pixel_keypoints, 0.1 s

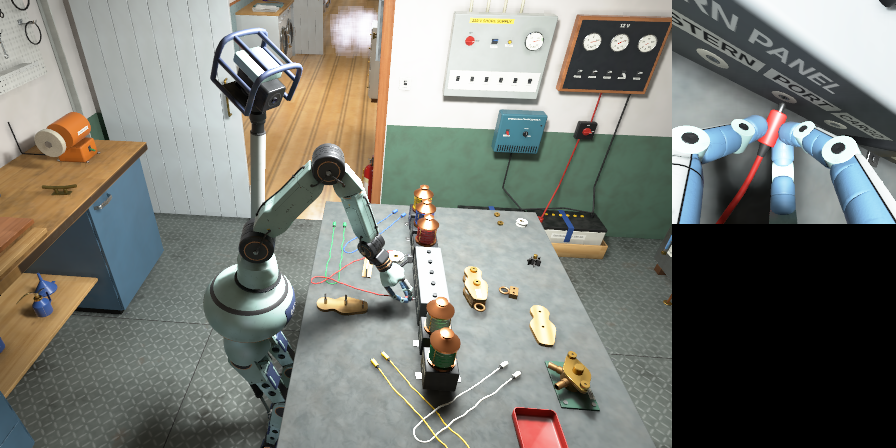R 259 270 1636, 54 79 30, -13 43 -89, 7, tips 0 -24 146, 6 0 147, -5 2 147. Base. Camera 1196, 1 -82 -57

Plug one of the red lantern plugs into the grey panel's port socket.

R554572500570605503571613497t500510496i482492488m518491488 B500500500
